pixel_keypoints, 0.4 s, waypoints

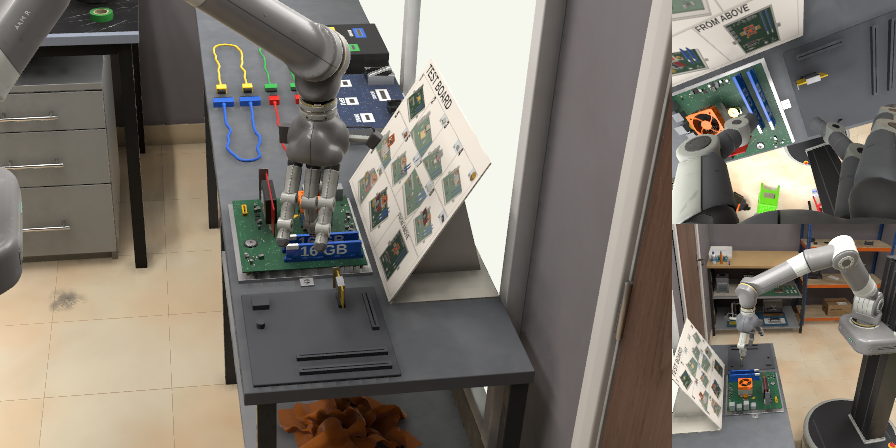R -26 -24 1869, 1 86 51, -23 50 -84, 71, tips 0 -48 176, 30 122 159, 0 46 178, -30 125 157. Camera 1106, 3 -85 -52

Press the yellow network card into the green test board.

R501439482499511485507558482t500500500i500503497m500500500r500499500
